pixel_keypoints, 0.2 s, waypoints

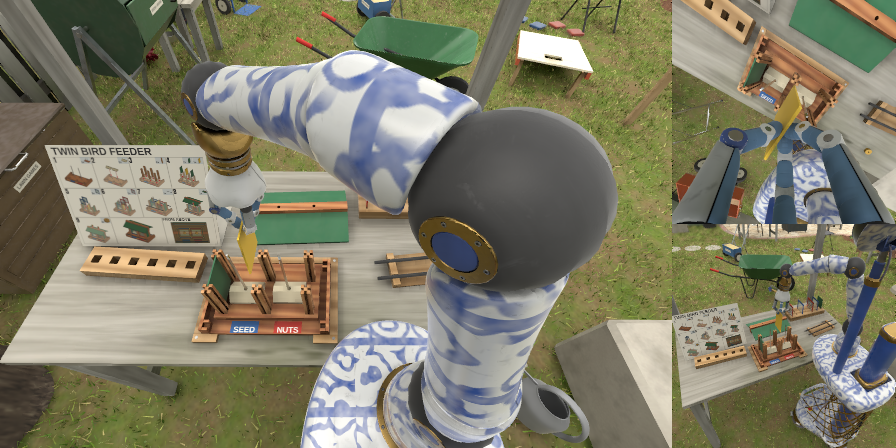R -167 -2 558, -11 58 81, 99 8 8, 0, tips 0 -10 146, 5 4 145, -5 4 146. Base. Head 0 54. Camera 1593, 0 -59 -81

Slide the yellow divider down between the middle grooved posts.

R401451552402512542418514543t500517490i482488487m519488485 B500500500 E500500
